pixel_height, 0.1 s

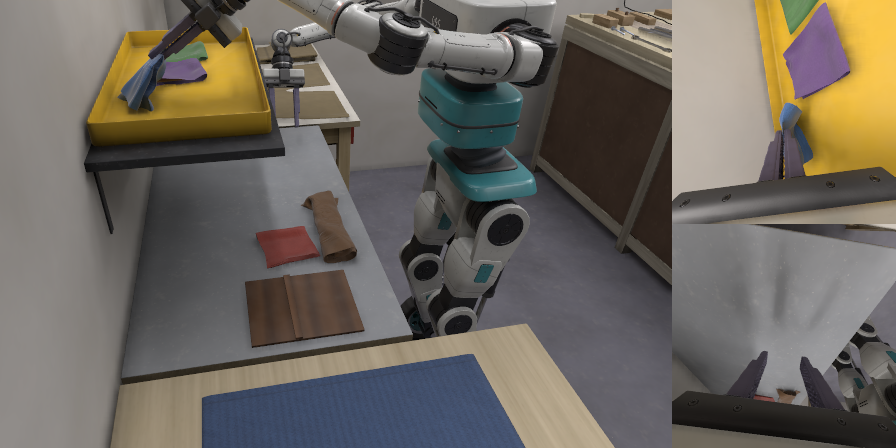R -149 669 1543, 6 82 -57, 98 7 20, 60. L -347 314 1049, -80 60 -2, 60 79 12, 4. Base. Camera 756, 1 56 83, 100 -1 0

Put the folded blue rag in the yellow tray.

R284122087 L163058434501500497496 B500500500
